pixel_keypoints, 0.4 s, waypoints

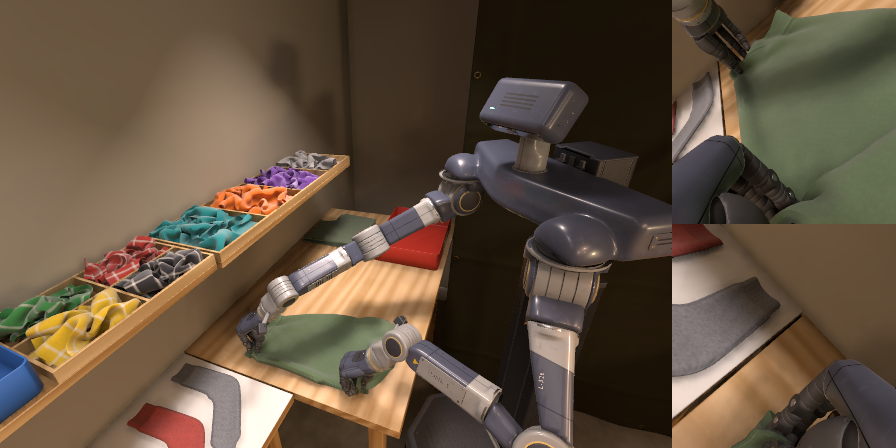R -244 371 1013, 6 89 46, -98 -3 19, 0, tips 19 38 124, 22 55 127, 6 50 127, -13 48 122, -28 50 109. L 57 418 893, 4 89 46, 91 15 -38, 5, tips 16 -33 125, 21 -53 127, 1 -52 126, -13 -48 122, -28 -51 110. Base. Camera 801, -6 -89 -46

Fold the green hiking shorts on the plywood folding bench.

R411637500430685495407681505t496473500i499527498m498530498r500529501l499530500 L523689498538746486508730511t499528498i499467497m504465498r500468500l499468500 B500500500
